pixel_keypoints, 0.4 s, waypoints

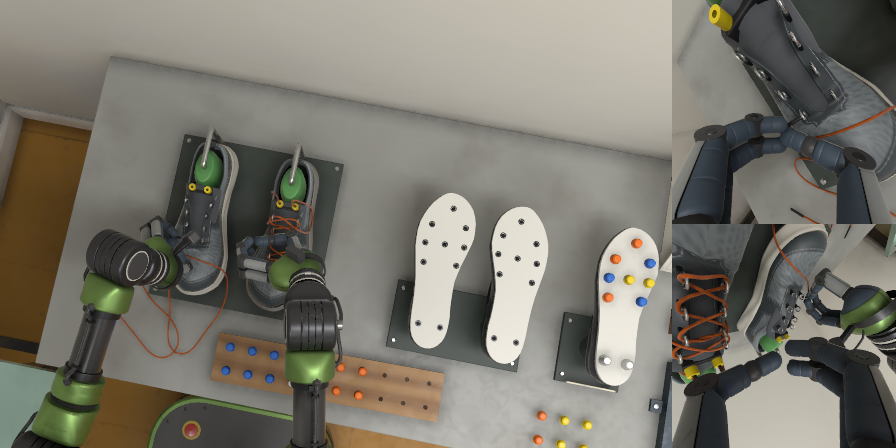R -146 31 1297, -71 -40 58, -71 44 -55, 3, tips 0 -11 130, 12 10 131, -12 10 131. L -302 24 1388, -4 -37 93, 55 77 32, 0, tips 0 5 129, 12 -6 131, -12 -4 130. Base. Camera 1452, -1 -13 -99

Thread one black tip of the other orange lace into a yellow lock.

R462571500419522499410529501t500499501i500500500m500501499 L325558500339524500333512500t500497498i500503498m500501499 B500500500
